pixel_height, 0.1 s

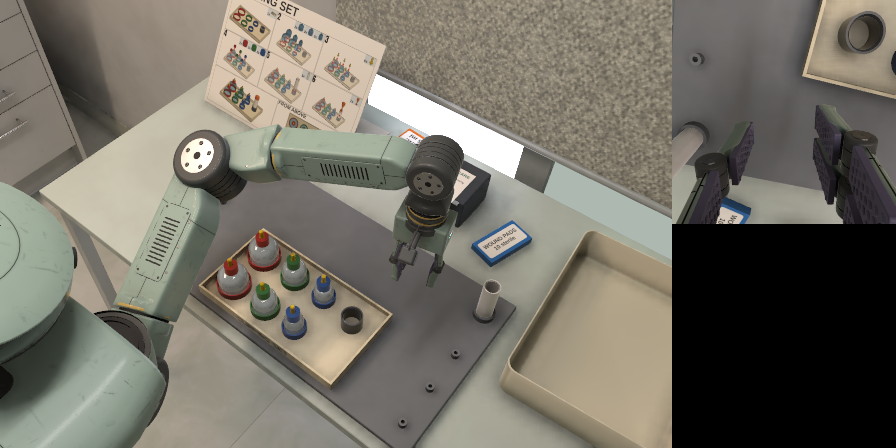R 137 896 639, -1 100 0, -90 -1 43, 45. Base. Camera 1044, 0 77 64, 100 0 0

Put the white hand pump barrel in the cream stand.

R448271145501500499500 B500500500
